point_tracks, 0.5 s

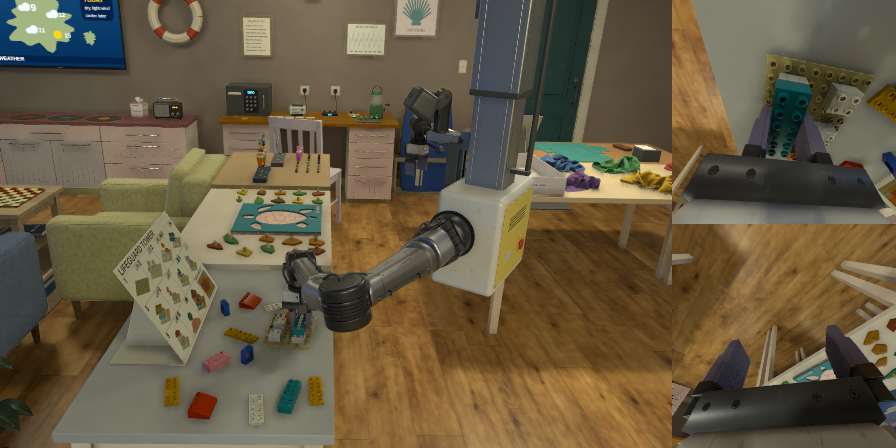R 311 -212 2090, -3 93 36, -56 28 -78, 94. L -97 268 1484, -2 93 36, -100 -5 8, 31. Base. Camera 832, 2 -93 -36
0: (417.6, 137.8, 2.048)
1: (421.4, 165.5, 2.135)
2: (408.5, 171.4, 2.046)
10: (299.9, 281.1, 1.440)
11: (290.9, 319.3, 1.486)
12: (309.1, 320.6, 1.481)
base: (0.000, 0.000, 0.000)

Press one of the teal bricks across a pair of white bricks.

10: (299.2, 281.5, 1.445)
11: (295.8, 320.2, 1.488)
12: (303.1, 320.7, 1.487)
